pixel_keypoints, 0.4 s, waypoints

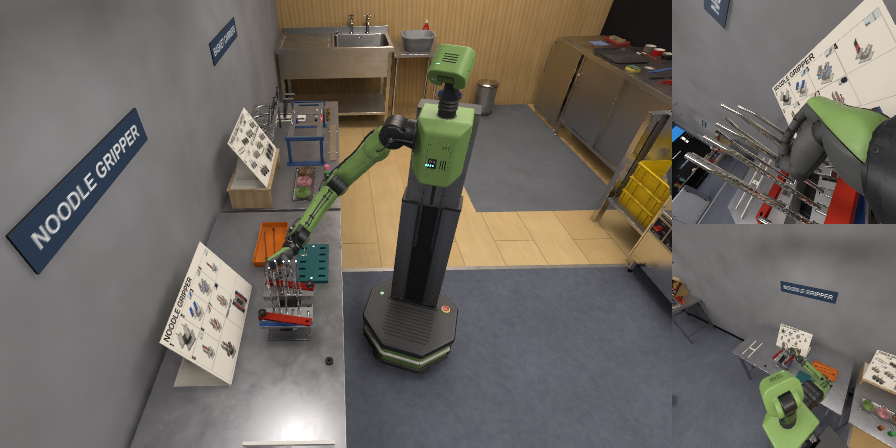R -199 195 1281, 23 74 -63, -97 16 -17, 0, tips 18 38 107, 19 53 108, 7 45 64, -11 43 57. Base. Camera 1973, -2 -76 -65

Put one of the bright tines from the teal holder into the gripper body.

R438543502445583501439585502t500503499i500496498m500500500r500500500 B500500500
